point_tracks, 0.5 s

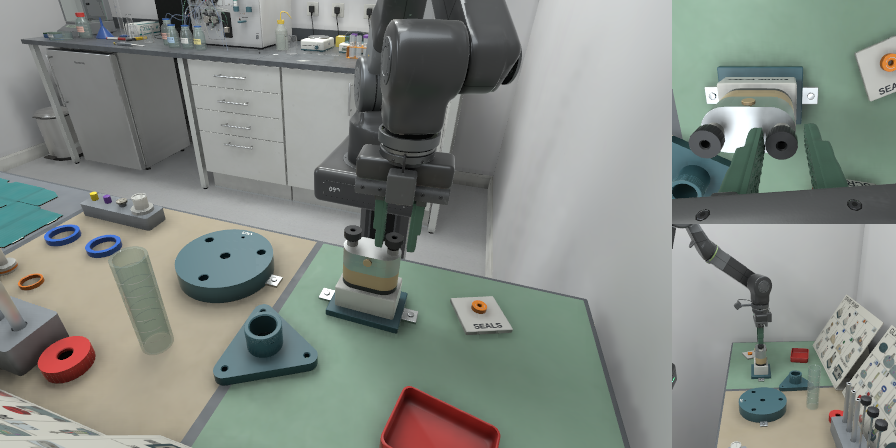R 80 20 516, -2 84 54, 97 15 -20, 32. Base. Camera 1279, 2 -84 -54
0: (405.6, 154.1, 0.451)
1: (375.8, 234.7, 0.521)
2: (414.3, 240.7, 0.511)
base: (0.000, 0.000, 0.000)

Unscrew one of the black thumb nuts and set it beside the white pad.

0: (404.6, 154.0, 0.450)
1: (388.2, 227.2, 0.537)
2: (401.6, 249.0, 0.495)
